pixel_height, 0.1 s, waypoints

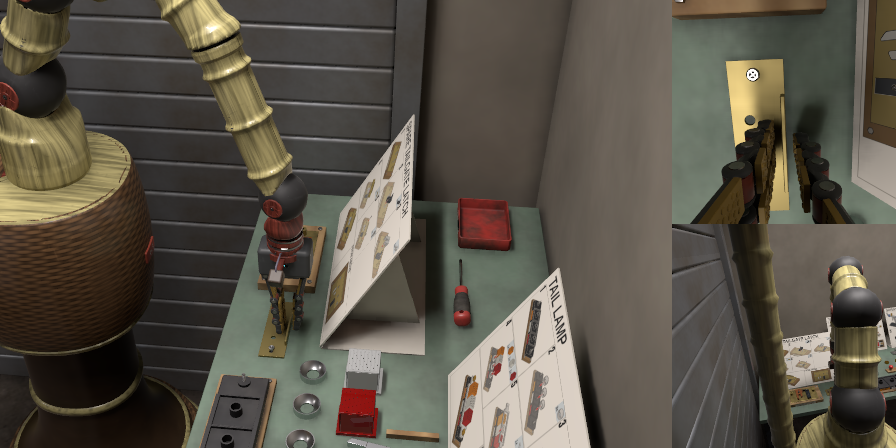R -89 1051 1121, 0 100 0, 99 0 -11, 16. Base. Camera 1078, 0 59 80, 100 0 0

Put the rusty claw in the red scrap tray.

R287306058500499500500
